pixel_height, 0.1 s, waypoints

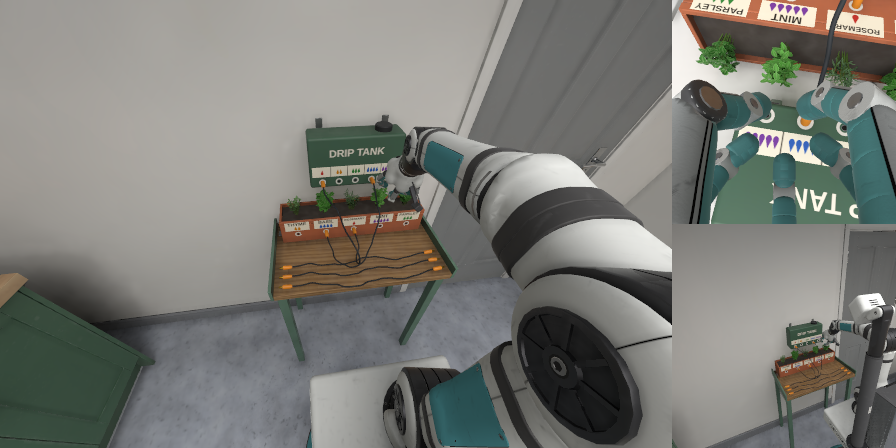R 184 387 591, 1 78 63, -76 -40 51, 40, tips 0 -28 147, 27 -9 146, 16 23 147, -16 23 147, -26 -8 146. Base. Camera 732, 0 68 73, 100 0 0

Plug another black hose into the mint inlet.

R403184349495509503501t500499499i501500500m500500500r500500500l500500500 B500500500
